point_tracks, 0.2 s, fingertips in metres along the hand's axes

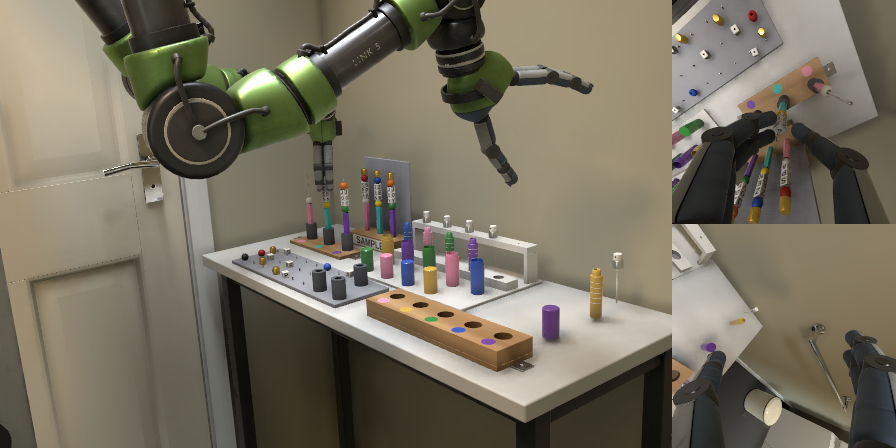R 274 -125 924, 81 45 38, 55 -80 -24, 126, tips 0 -75 146, 12 74 147, -12 74 147. L -25 -91 1521, 4 98 19, 2 -19 98, 16, tips 0 17 146, 12 -16 147, -12 -16 147. Base. Camera 416, -7 -97 -24
0: (474.5, 82.0, 0.879)
1: (507.5, 174.1, 0.942)
2: (576.1, 82.6, 0.906)
3 thumb: (0.000, -0.075, 0.146)
4 index: (0.012, 0.074, 0.147)
5 middle: (-0.012, 0.074, 0.147)
10: (321.4, 126.2, 1.498)
11: (324.1, 180.3, 1.539)
12: (323.5, 182.5, 1.504)
13 thumb: (0.000, 0.017, 0.146)
14 index: (0.012, -0.016, 0.147)
15 middle: (-0.012, -0.016, 0.147)
base: (0.000, 0.000, 0.000)

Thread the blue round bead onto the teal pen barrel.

0: (474.5, 82.0, 0.879)
1: (507.4, 174.0, 0.941)
2: (576.1, 82.6, 0.906)
10: (321.0, 118.8, 1.493)
11: (323.7, 173.4, 1.534)
12: (323.1, 175.5, 1.498)
